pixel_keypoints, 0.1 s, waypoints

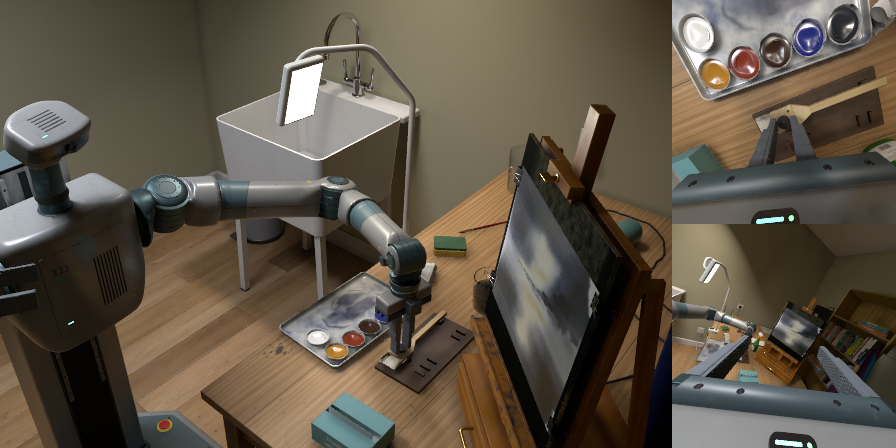R -415 84 886, 91 -17 38, 41 18 -89, 128. L 154 287 1565, 1 84 55, 82 -32 48, 24. Base. Camera 1147, -1 -84 -54

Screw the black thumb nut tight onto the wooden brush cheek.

R115621500193571500193614500 L566621500567669505559689495 B500500500
